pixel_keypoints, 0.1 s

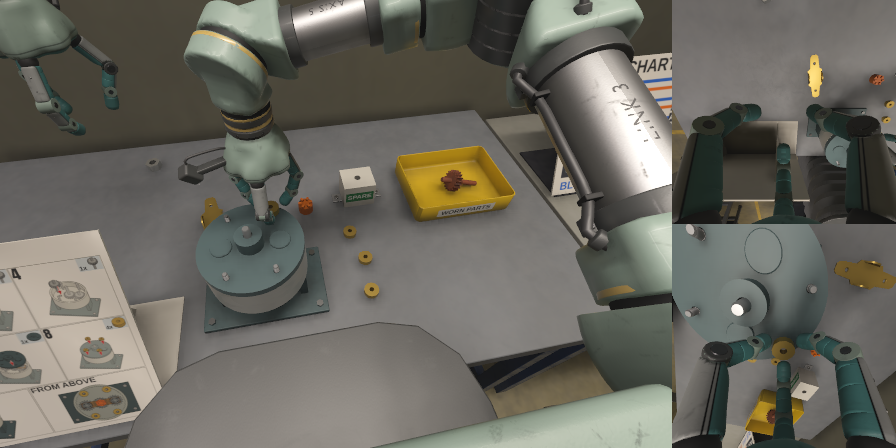R -107 -31 527, 0 61 79, -7 -79 61, 34, tips 0 -25 147, 22 12 147, -22 12 146. L -372 -167 482, 0 61 79, 76 -52 40, 59, tips 0 37 147, 33 -19 147, -32 -19 147. Camera 569, 0 -61 -79

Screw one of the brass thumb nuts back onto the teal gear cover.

R419381500433491497433451502t500501500i500500500m501500500 L187195500274315498221343502i500500500m500500500
